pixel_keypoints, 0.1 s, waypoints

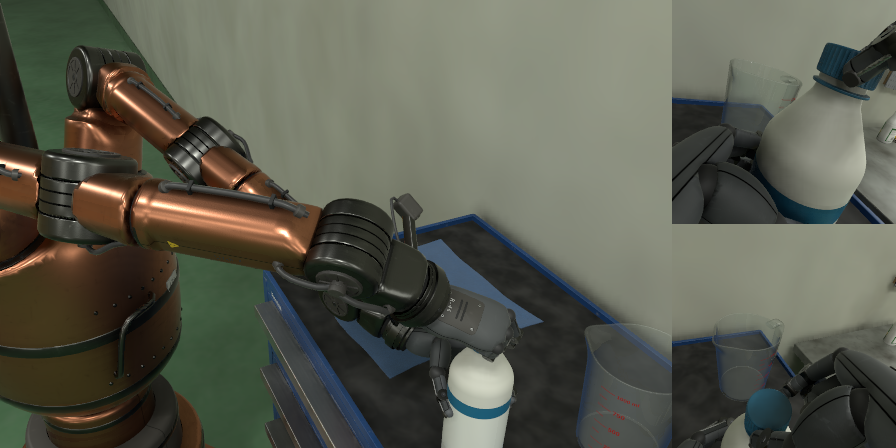R 162 121 677, 28 45 85, 88 24 -41, 17, tips 12 19 104, 12 59 105, 5 38 53, -8 36 47. L 167 208 733, 22 77 -60, -97 13 -19, 63, tips 13 -1 105, 18 -76 106, 3 -76 105, -11 -77 102. Camera 645, -1 -86 -51

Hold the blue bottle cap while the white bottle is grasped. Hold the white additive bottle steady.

R634606503626654505671678493t501487499i500512500m500499503r500499502 L609631500614771502668755499t503450489i499529496m501515498r500508500
